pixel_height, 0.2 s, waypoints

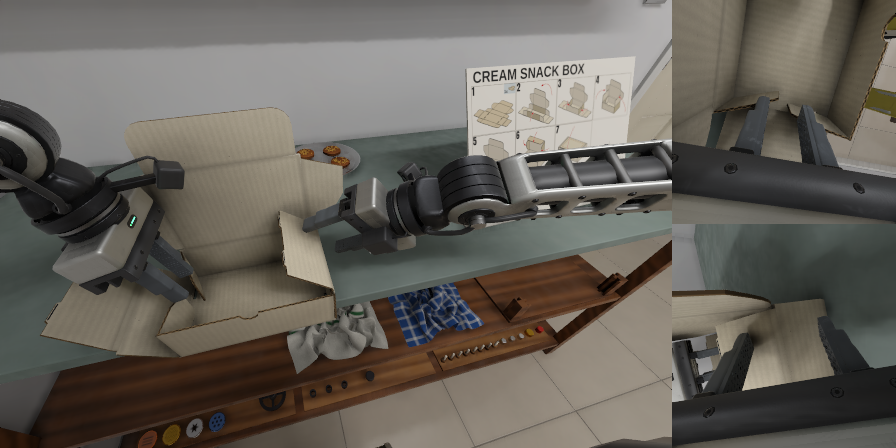R -14 283 289, -77 58 26, 63 77 15, 66. L -214 290 209, 25 96 7, 24 1 -97, 30. Base. Camera 365, 0 67 74, 100 0 0

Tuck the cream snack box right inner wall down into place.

R314238079502501496495 L180283067500500500501 B500500500
